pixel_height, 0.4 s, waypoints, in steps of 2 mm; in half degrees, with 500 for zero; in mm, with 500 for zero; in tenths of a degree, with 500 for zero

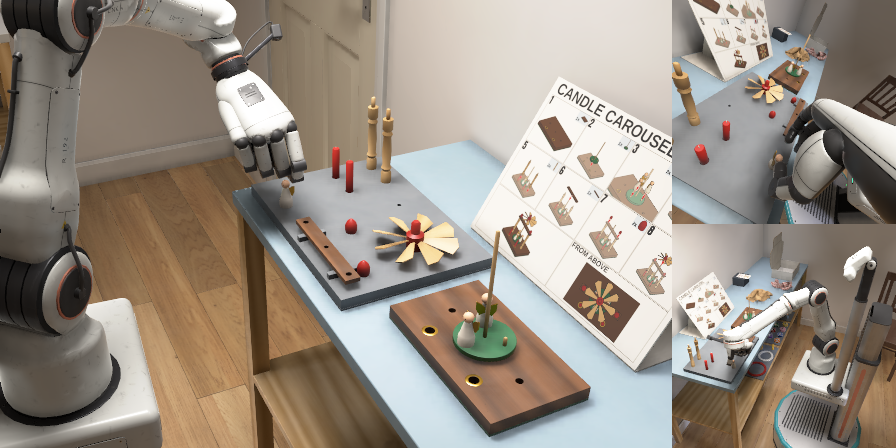R -88 702 1296, 18 98 10, 48 0 -87, 23, tips 24 35 155, 24 98 157, 9 62 105, -14 57 94, -30 56 84. Base. Camera 1609, 0 53 85, 100 0 0

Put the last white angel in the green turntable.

R284174452501481497501t500500500i500500500m500500500r500500500l501499499 B500500500
